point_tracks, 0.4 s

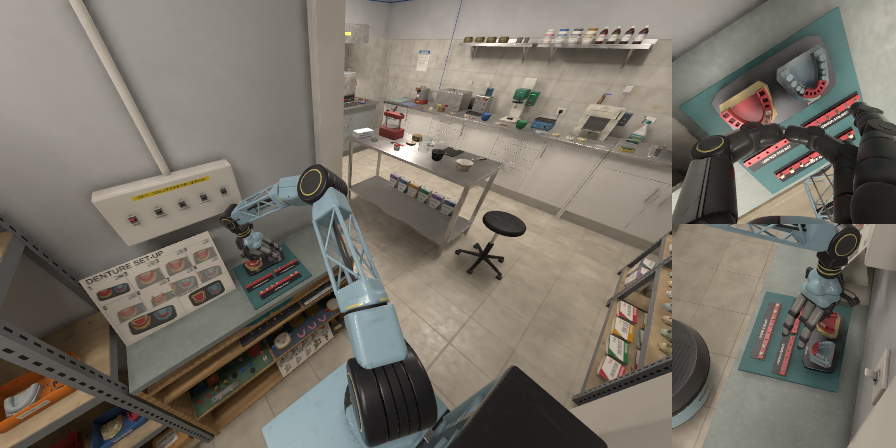R -372 167 1106, 17 71 69, 98 -20 -4, 2, tips 0 -14 158, 30 95 176, 0 11 160, -30 95 176. Camera 915, 0 -77 -64
0: (249.2, 240.9, 1.024)
1: (257.6, 257.2, 1.106)
2: (261.9, 256.4, 1.106)
3: (0.000, -0.014, 0.158)
4: (0.030, 0.095, 0.176)
5: (0.000, 0.011, 0.160)
6: (-0.030, 0.095, 0.176)

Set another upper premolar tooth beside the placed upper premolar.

0: (246.1, 240.3, 1.038)
1: (254.5, 255.6, 1.124)
2: (258.4, 254.1, 1.127)
3: (0.000, -0.010, 0.155)
4: (0.030, 0.095, 0.177)
5: (0.000, 0.006, 0.157)
6: (-0.030, 0.096, 0.176)
